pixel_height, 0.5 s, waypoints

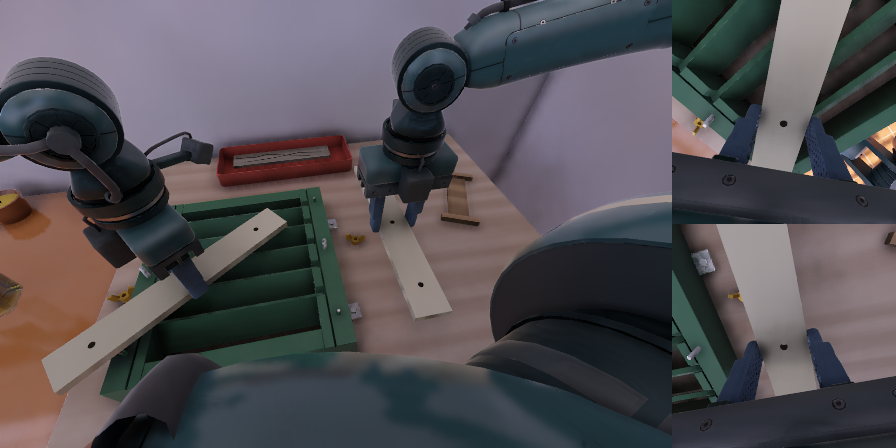R 86 306 287, 0 100 1, 98 0 20, 45. L -190 301 189, 0 100 0, 75 0 -66, 45. Base. Head -28 48. Camera 399, 0 74 67, 100 0 0

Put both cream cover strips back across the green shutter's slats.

R338224098500500500490 L142259098500418501490 B500500500 E500499
